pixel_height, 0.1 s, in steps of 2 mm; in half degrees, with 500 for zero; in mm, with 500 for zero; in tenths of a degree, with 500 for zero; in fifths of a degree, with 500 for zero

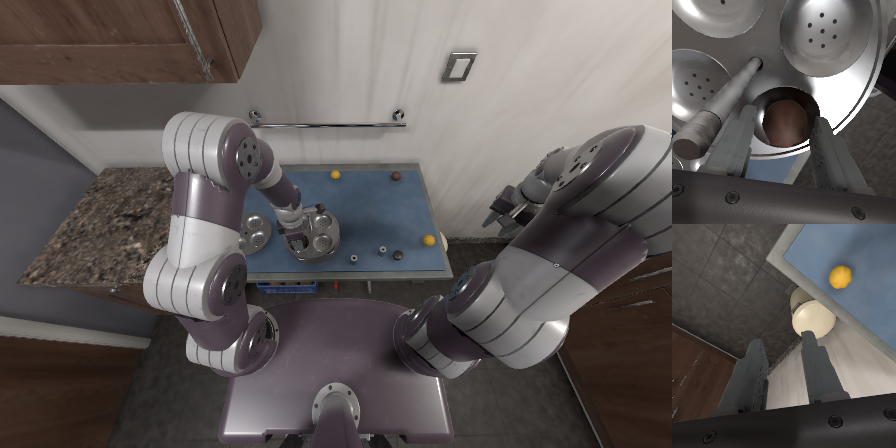R 430 513 320, 6 100 7, -75 0 66, 33. L -126 655 354, 0 100 0, 22 0 -98, 50. Base. Head 0 57. Camera 1646, 0 84 54, 100 0 0

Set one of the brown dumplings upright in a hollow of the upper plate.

R495225566 L297239496 B500500500 E501500
